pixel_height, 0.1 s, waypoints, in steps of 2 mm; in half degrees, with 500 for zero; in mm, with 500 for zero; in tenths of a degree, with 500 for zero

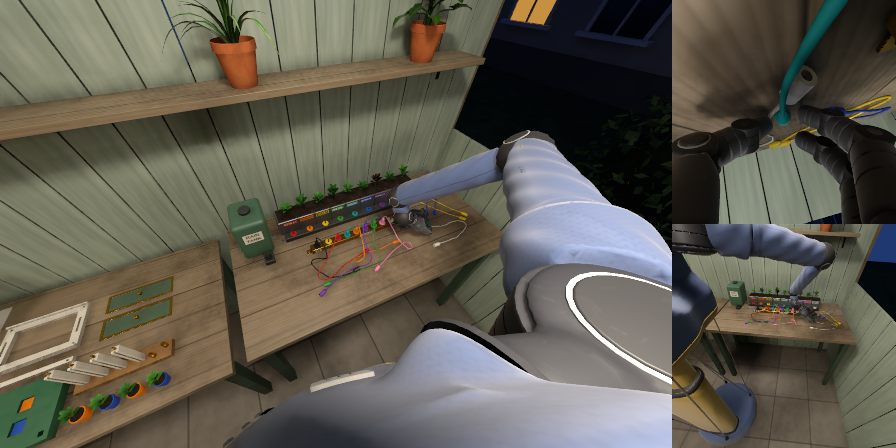R 469 870 770, 68 61 40, -25 -32 92, 24, tips 0 -24 176, 15 23 178, -15 23 178. Base. Camera 1737, 0 75 66, 100 0 0

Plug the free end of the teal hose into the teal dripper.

R426222432500500500494t500505499i500496499m500496499 B500500500
